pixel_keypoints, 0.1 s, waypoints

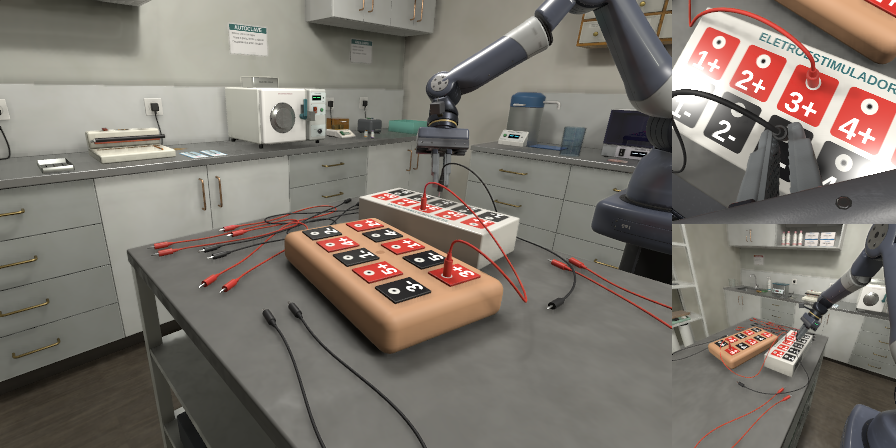R 234 -95 851, -9 98 -20, -99 -7 11, 11. Base. Camera 1170, 2 -94 -34

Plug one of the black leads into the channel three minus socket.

R604371504608445505598444503 B500500500
